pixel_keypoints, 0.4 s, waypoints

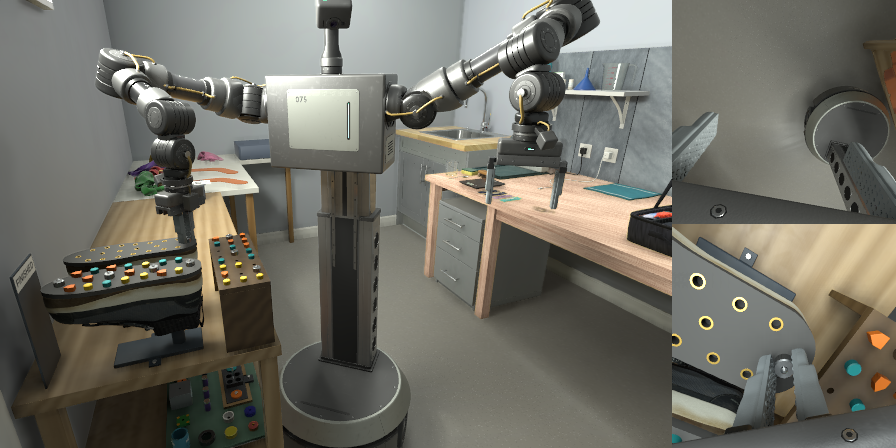R -371 32 1006, 2 94 34, 44 -31 84, 16. L 376 -49 825, 1 94 34, -95 -10 31, 110. Base. Camera 569, -1 -94 -34

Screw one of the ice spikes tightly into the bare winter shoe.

R343448499345518511357517487 L691374500 B500500500
